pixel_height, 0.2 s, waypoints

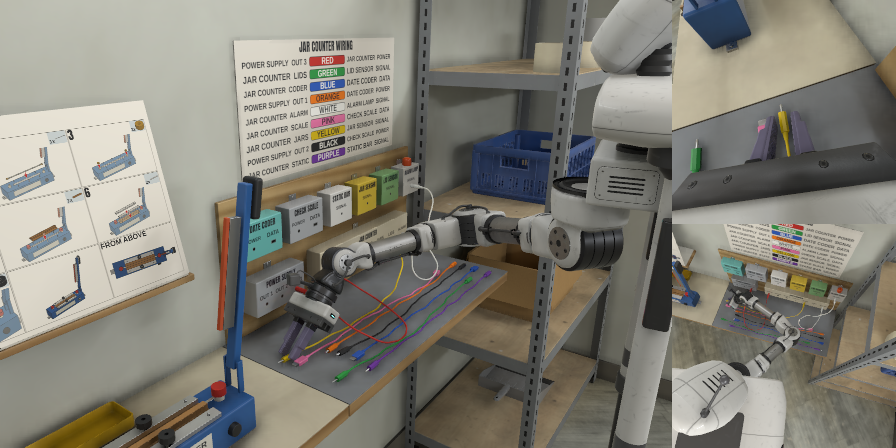R -105 638 1058, -48 71 -51, -72 1 69, 21. Base. Camera 654, 0 32 95, 100 1 0

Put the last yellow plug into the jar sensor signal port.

R288351017500500500479 B500500500
